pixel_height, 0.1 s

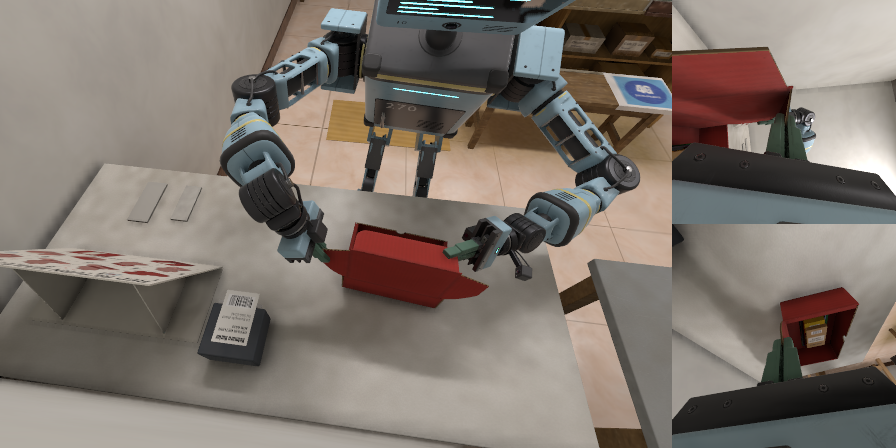R -16 601 296, 43 90 -7, 22 -3 98, 2. L 235 561 278, -91 -19 -37, 7 -94 32, 2. Base. Camera 770, 1 85 53, 100 -1 0

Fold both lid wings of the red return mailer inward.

R323254169501500499498 L450253215514499497498 B500500500
